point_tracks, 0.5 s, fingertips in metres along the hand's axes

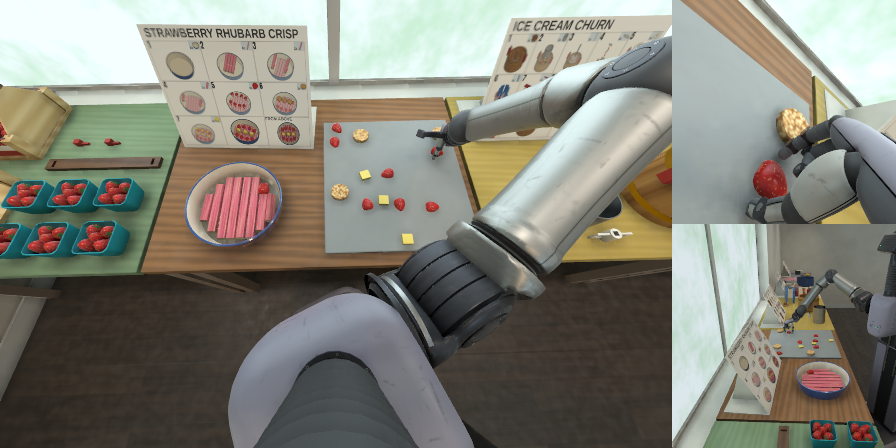R 315 -236 702, 0 39 92, 37 -85 37, 29, tips 12 10 105, 12 68 105, 5 36 62, -8 34 55. Base. Head -26 67. Camera 580, 0 -39 -92
0: (454.3, 116.0, 0.592)
1: (433.9, 153.7, 0.693)
2: (437.2, 142.2, 0.711)
3 thumb: (0.012, 0.010, 0.105)
4 index: (0.012, 0.068, 0.105)
5 middle: (0.005, 0.036, 0.062)
6 ring: (-0.008, 0.034, 0.055)
base: (0.000, 0.000, 0.000)
head: (-0.454, 1.169)

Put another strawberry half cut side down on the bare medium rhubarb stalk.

0: (453.9, 116.7, 0.594)
1: (433.9, 153.4, 0.696)
2: (436.7, 143.4, 0.712)
3 thumb: (0.013, 0.015, 0.105)
4 index: (0.012, 0.063, 0.105)
5 middle: (0.006, 0.036, 0.062)
head: (-0.454, 1.167)
